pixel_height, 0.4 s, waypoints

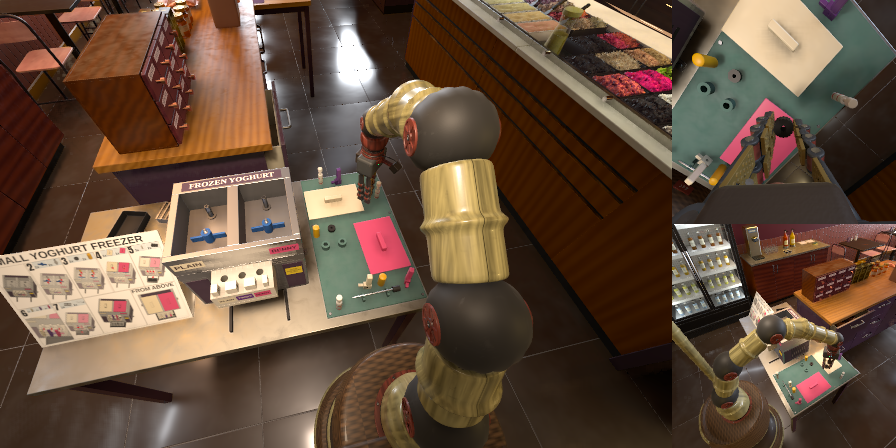R 106 734 649, 0 100 1, 57 -1 82, 26. Base. Camera 888, 0 81 58, 100 0 0

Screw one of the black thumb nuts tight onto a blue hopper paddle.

R337184256499474500475 B500500500
